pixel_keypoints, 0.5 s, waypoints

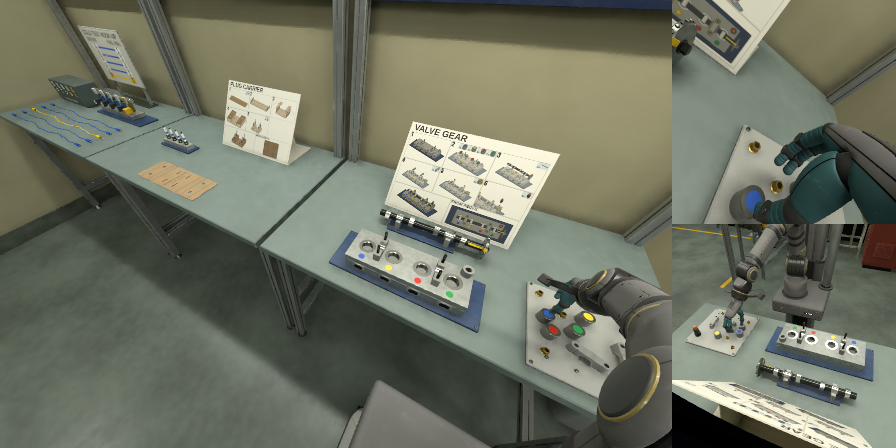R 517 186 567, -1 70 71, 77 -45 45, 38, tips 13 14 105, 20 65 105, 5 65 105. Base. Camera 596, 0 -71 -71

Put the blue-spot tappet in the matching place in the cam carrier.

R759580488713629498727615482t500500500i500500500m500499500
